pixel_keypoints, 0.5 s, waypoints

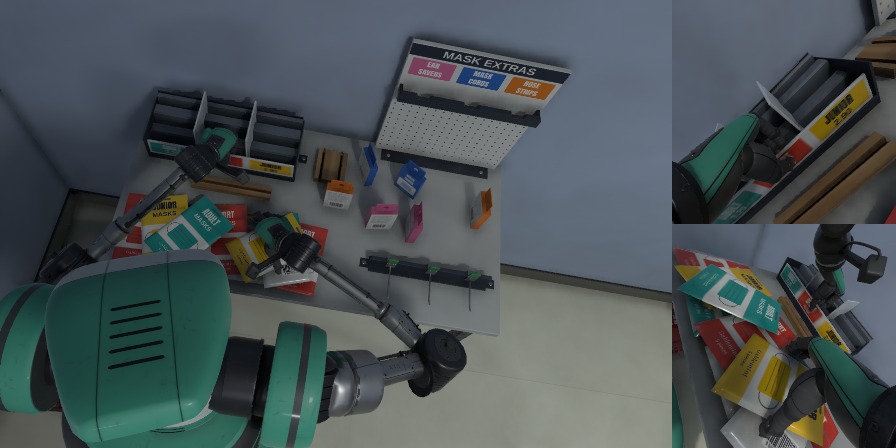R -167 56 1277, -19 40 90, -50 -83 26, 96, tips 15 -18 120, 21 111 121, 4 112 122, -13 112 119, -28 108 100. L -269 -168 1343, -10 24 97, -34 91 -26, 2, tips 16 -36 124, 21 -54 126, 4 -52 125, -12 -50 122, -27 -51 109. Base. Camera 2043, 13 -40 -91

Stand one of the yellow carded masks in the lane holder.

R433507508440565508419508506t499518505i500491504m500495503r500492503l500494504 L384357459386399461393377465t500507500i500490500m500487500r500487500l500486500 B500500500
